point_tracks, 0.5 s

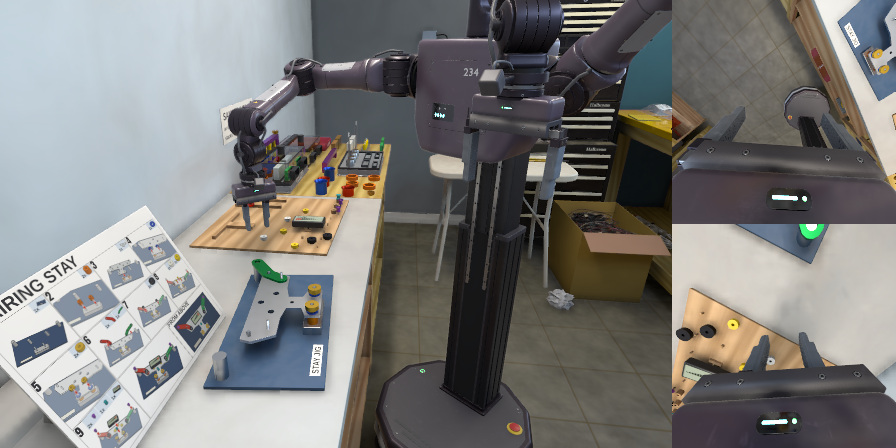R -221 1 1234, 2 92 39, -90 19 -40, 42. L 248 -63 641, 2 92 39, -67 -28 69, 110. Base. Camera 1441, -2 -92 -39
0: (252.3, 182.4, 1.187)
1: (266.9, 221.1, 1.247)
2: (245.6, 225.3, 1.222)
10: (516.4, 94.8, 0.594)
11: (465.7, 171.1, 0.686)
12: (549.4, 189.7, 0.596)
base: (0.000, 0.000, 0.000)

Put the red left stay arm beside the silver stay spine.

0: (249.4, 170.3, 1.300)
1: (263.2, 206.5, 1.358)
2: (243.3, 209.7, 1.336)
10: (516.3, 94.6, 0.595)
11: (465.6, 170.8, 0.686)
12: (549.3, 189.5, 0.597)
